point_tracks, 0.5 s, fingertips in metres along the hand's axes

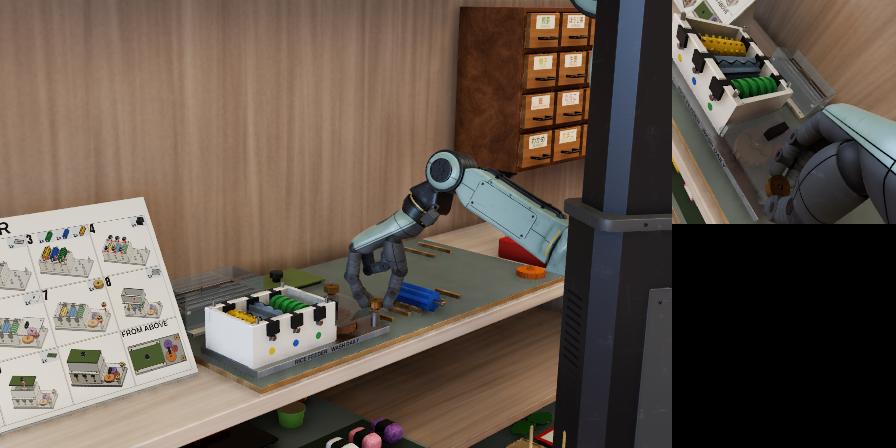R 69 129 1577, -1 97 24, -94 -9 33, 19, tips 19 34 149, 31 73 150, 8 72 150, -13 49 71. Base. Camera 579, 1 -97 -24
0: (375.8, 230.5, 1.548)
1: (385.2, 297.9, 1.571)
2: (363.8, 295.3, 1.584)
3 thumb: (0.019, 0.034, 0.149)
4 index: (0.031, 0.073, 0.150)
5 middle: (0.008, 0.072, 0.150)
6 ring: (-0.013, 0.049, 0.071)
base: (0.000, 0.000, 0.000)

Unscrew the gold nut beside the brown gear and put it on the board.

0: (375.6, 230.7, 1.549)
1: (380.9, 296.2, 1.581)
2: (367.8, 297.5, 1.573)
3 thumb: (0.020, 0.042, 0.147)
4 index: (0.030, 0.068, 0.148)
5 middle: (0.008, 0.068, 0.148)
6 ring: (-0.013, 0.051, 0.067)
